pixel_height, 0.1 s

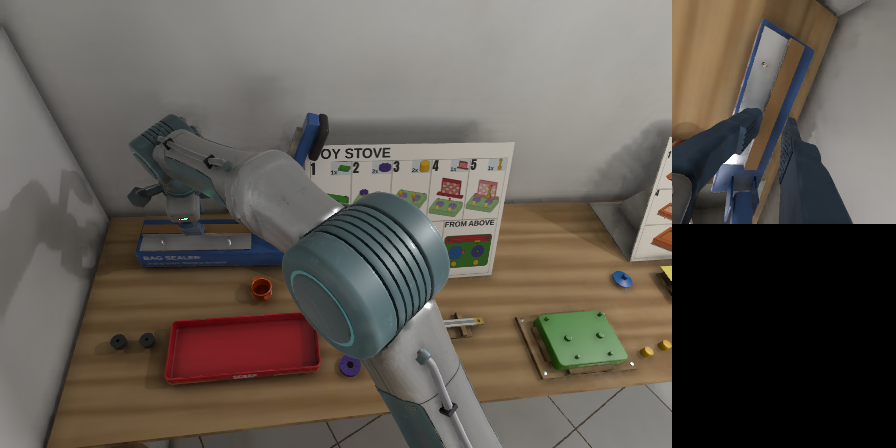R -224 627 516, -10 94 33, -16 -34 93, 28. Base. Camera 752, 7 78 63, 100 -9 0

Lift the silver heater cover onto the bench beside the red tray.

R195208121497511496500 B500500500
